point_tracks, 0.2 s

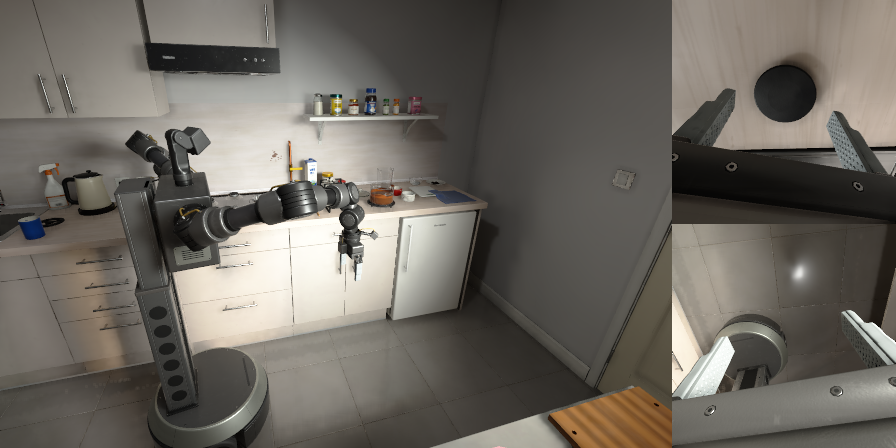R 52 165 1183, -1 92 40, 40 37 -84, 110. L -993 -128 1924, -1 92 40, -2 -40 92, 94. Base. Camera 1618, 1 -92 -40
0: (350.2, 238.7, 1.135)
1: (341.8, 259.7, 1.238)
2: (357.2, 277.0, 1.129)
10: (164.8, 182.2, 1.876)
11: (173.0, 198.5, 1.976)
12: (164.3, 204.9, 1.872)
base: (0.000, 0.000, 0.000)

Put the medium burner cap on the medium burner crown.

0: (350.1, 238.5, 1.136)
1: (341.8, 259.6, 1.238)
2: (357.1, 276.8, 1.129)
10: (165.7, 185.5, 1.886)
11: (173.6, 201.6, 1.985)
12: (165.0, 208.1, 1.881)
